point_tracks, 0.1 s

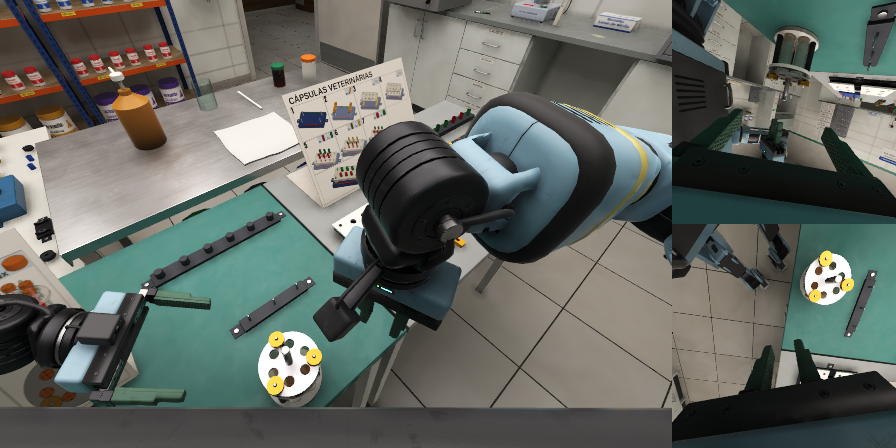R 56 116 357, 0 68 73, -87 -36 33, 29. L -197 163 392, 97 15 21, -3 -74 68, 110. Base. Head 0 47. Camera 562, 0 -68 -73
0: (395.7, 260.0, 0.269)
1: (399.4, 327.3, 0.349)
2: (362.5, 308.9, 0.365)
10: (86.7, 337.5, 0.367)
11: (202.0, 299.5, 0.436)
12: (171.8, 398.7, 0.348)
base: (0.000, 0.000, 0.000)
head: (0.001, 0.821)

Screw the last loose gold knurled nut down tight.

done
